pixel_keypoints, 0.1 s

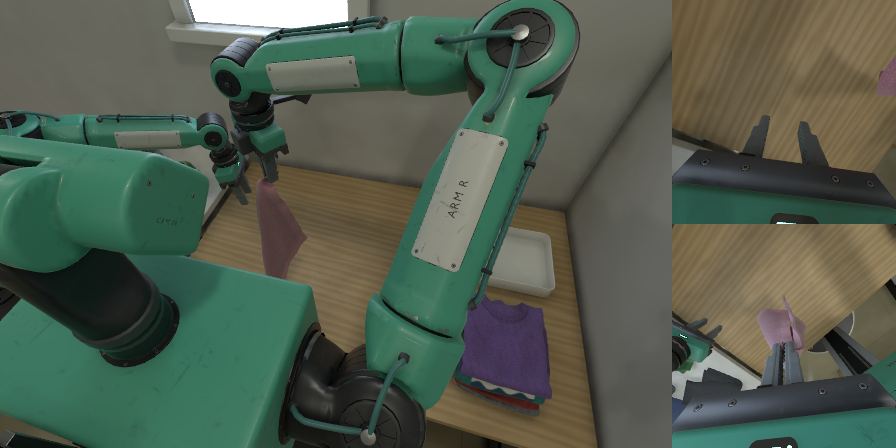R -128 -97 688, 6 64 77, 60 59 -54, 4. L -255 -82 993, 20 67 71, -2 73 -68, 38. Base. Camera 871, -5 -64 -77

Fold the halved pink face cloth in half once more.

R422346498433421495438428501 L390405501407468496412447497 B500500500
